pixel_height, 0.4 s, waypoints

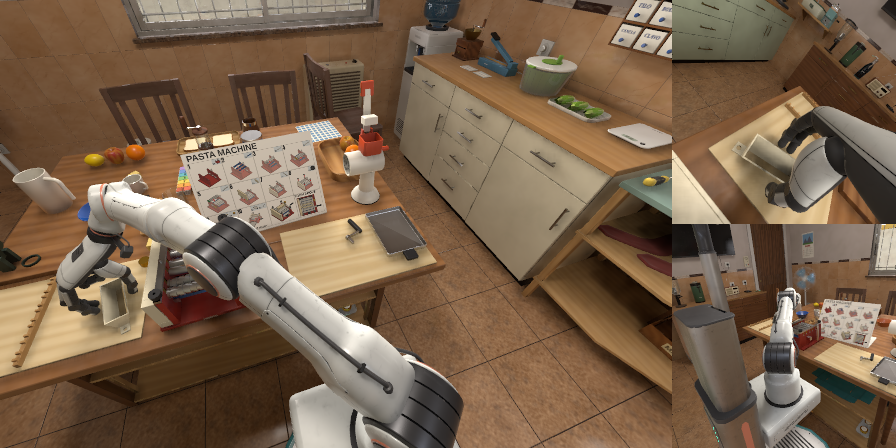R -601 670 373, -1 100 -1, -81 -1 -58, 68, tips 21 22 176, 33 111 178, 9 111 178, -14 57 94, -30 55 85. Base. Head -18 46. Camera 725, 0 72 70, 100 0 0

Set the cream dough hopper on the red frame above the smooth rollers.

R115299038500500500501t500500500i500500500m500500500r500500500l500500501 B500500500 E501500
